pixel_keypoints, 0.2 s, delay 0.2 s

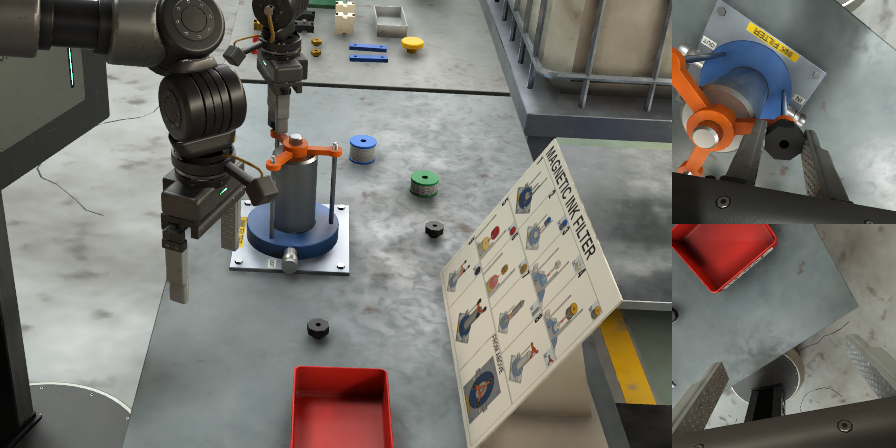R -152 48 1164, -5 85 53, -39 47 -79, 110. L -99 -175 1688, -5 85 53, -33 -52 79, 33. Base. Camera 947, 5 -85 -53

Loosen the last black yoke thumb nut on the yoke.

R368427500 L443245499436343488448346511 B500500500
